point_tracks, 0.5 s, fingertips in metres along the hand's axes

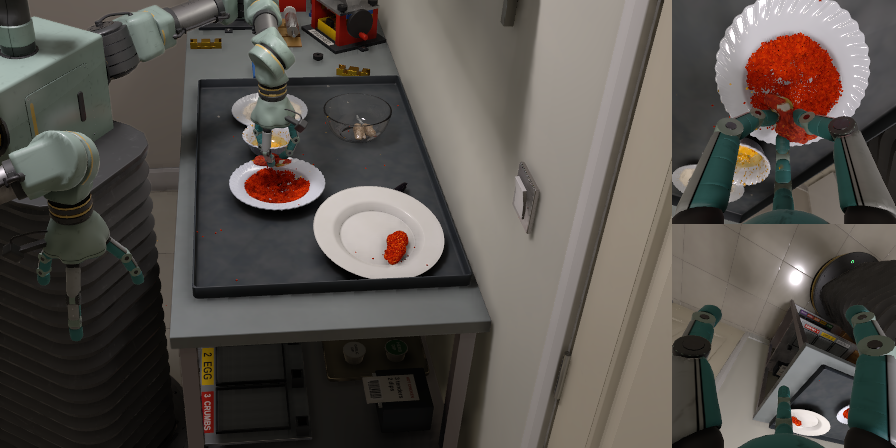R -376 106 1332, -3 81 59, -6 -59 81, 142, tips 0 -82 147, 71 41 147, -71 41 147. L -135 -148 1936, -2 81 59, -27 56 -78, 23, tips 0 18 147, 14 -9 146, -19 -13 147. Base. Camera 1108, 3 -81 -59
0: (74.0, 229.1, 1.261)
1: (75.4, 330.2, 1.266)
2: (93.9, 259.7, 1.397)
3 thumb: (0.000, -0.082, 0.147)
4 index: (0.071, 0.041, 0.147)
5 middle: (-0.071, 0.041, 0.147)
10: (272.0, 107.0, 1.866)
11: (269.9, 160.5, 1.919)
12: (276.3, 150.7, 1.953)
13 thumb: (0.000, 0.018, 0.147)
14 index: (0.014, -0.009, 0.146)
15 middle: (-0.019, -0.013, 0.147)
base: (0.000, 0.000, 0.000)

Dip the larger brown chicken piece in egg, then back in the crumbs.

0: (73.3, 229.3, 1.260)
1: (74.7, 330.4, 1.266)
2: (93.3, 259.8, 1.396)
3 thumb: (0.000, -0.083, 0.147)
10: (273.1, 140.4, 1.865)
11: (271.4, 191.3, 1.924)
12: (275.6, 184.6, 1.947)
13 thumb: (0.000, 0.013, 0.144)
14 index: (0.007, -0.004, 0.143)
15 middle: (-0.013, -0.008, 0.144)
